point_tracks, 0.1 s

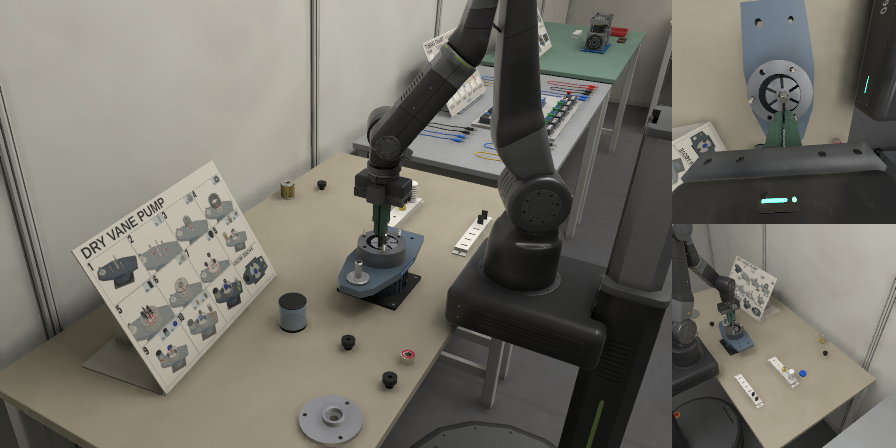R 95 9 1311, -1 87 48, 87 25 -43, 3. Base. Camera 799, 1 -88 -48
0: (382.6, 176.0, 1.252)
1: (374.9, 226.0, 1.316)
2: (384.5, 228.8, 1.306)
base: (0.000, 0.000, 0.000)

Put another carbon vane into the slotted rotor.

0: (382.5, 178.1, 1.256)
1: (375.4, 228.3, 1.317)
2: (383.8, 230.7, 1.309)
